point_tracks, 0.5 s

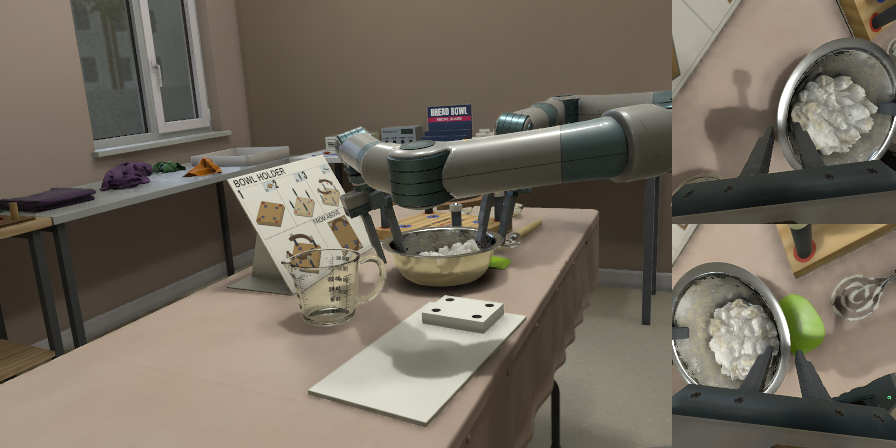R 364 34 1433, -17 97 15, 95 12 28, 42. L 125 68 1375, 33 91 27, 91 -38 16, 36. Base. Camera 445, -8 -97 -22
0: (500.3, 187.5, 1.414)
1: (478.1, 236.1, 1.424)
2: (501.3, 239.1, 1.441)
10: (373.8, 204.4, 1.343)
11: (401.5, 248.2, 1.380)
12: (379.2, 257.8, 1.371)
base: (0.000, 0.000, 0.000)

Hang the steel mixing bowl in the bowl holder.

0: (500.4, 187.5, 1.414)
1: (483.9, 236.9, 1.428)
2: (495.7, 238.4, 1.436)
10: (373.8, 204.6, 1.344)
11: (394.3, 251.4, 1.377)
12: (386.4, 254.8, 1.374)
